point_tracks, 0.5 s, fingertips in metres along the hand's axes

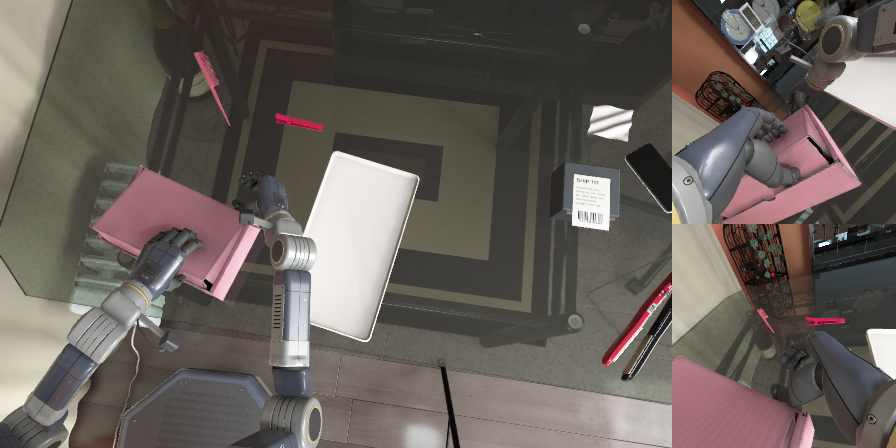R -203 -67 1166, -72 -5 69, 31 -92 25, 34, tips 15 23 124, 21 72 125, 4 71 126, -12 72 121, -27 74 110. L -285 72 1050, 15 -3 99, -41 91 9, 59, tips 15 -11 125, 21 -84 126, 4 -85 125, -13 -83 121, -27 -85 109. Base. Camera 1919, -1 -27 -96
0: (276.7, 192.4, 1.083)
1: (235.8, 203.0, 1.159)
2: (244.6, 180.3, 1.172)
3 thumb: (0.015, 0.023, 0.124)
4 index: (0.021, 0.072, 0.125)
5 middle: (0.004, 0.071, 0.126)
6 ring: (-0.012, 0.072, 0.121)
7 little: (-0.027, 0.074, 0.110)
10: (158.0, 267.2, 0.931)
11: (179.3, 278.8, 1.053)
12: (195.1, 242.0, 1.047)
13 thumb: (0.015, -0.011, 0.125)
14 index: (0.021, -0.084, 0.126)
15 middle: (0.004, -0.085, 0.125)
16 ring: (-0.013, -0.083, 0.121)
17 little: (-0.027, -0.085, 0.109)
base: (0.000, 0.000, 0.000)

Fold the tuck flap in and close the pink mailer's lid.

0: (276.8, 192.4, 1.083)
1: (235.9, 203.1, 1.159)
2: (244.9, 180.1, 1.173)
3 thumb: (0.015, 0.022, 0.124)
6 ring: (-0.012, 0.072, 0.122)
10: (168.4, 252.4, 0.947)
11: (179.1, 279.6, 1.056)
12: (195.4, 250.4, 1.071)
13 thumb: (0.015, -0.021, 0.124)
14 index: (0.021, -0.079, 0.126)
15 middle: (0.003, -0.082, 0.125)
16 ring: (-0.013, -0.079, 0.121)
17 little: (-0.027, -0.080, 0.110)
